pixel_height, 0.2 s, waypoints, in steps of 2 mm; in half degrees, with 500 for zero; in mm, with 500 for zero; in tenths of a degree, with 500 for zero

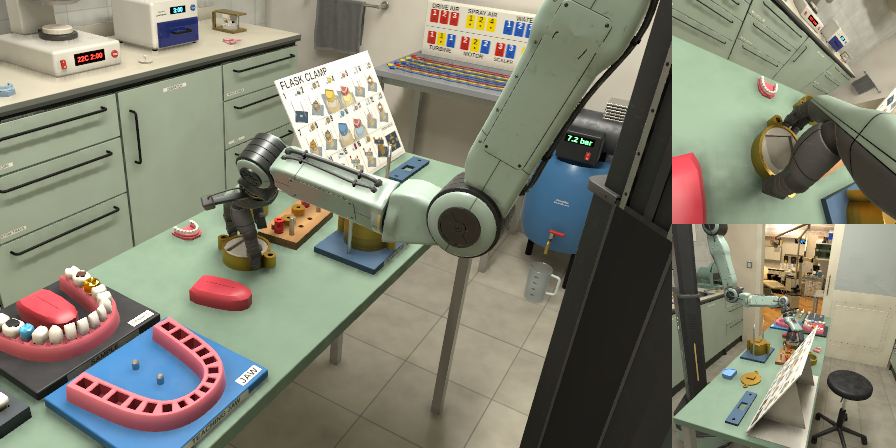R -137 612 1012, 10 99 4, -40 0 92, 90, tips 20 2 148, 31 111 150, 8 110 150, -13 48 80. Base. Camera 1489, 3 48 88, 100 -6 0

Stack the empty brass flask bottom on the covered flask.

R246245439500499500482t501529499i499489501m500488499r500500496 B501500500
